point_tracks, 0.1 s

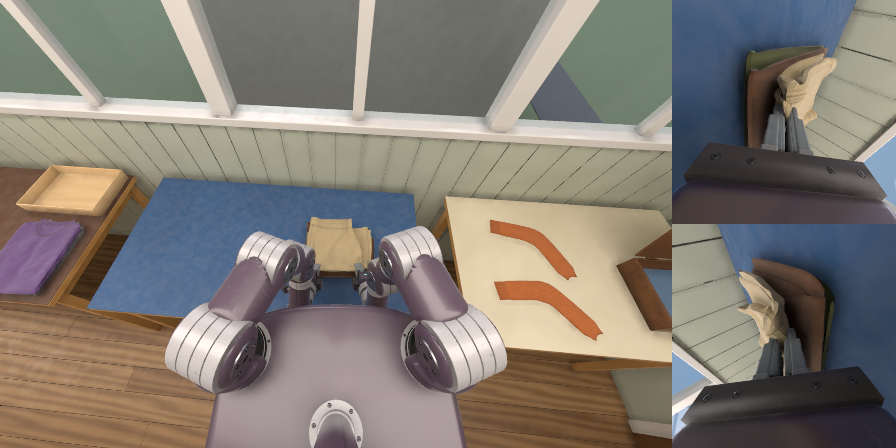R 90 179 1043, -19 -44 88, 0 89 45, 10. L -79 180 1045, 20 -43 88, 1 -90 -44, 7. Base. Head 0 58. Camera 1848, 0 -53 -85
0: (365.7, 286.2, 0.938)
1: (357.1, 263.8, 1.037)
2: (356.9, 269.7, 1.050)
10: (307.1, 285.8, 0.939)
11: (315.7, 264.2, 1.039)
12: (315.8, 269.6, 1.051)
base: (0.000, 0.000, 0.000)
head: (0.000, 1.014)

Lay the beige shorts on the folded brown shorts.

0: (365.7, 287.5, 0.938)
1: (357.1, 265.4, 1.037)
2: (356.9, 270.4, 1.049)
10: (306.9, 287.1, 0.939)
11: (315.4, 265.5, 1.039)
12: (315.6, 270.6, 1.050)
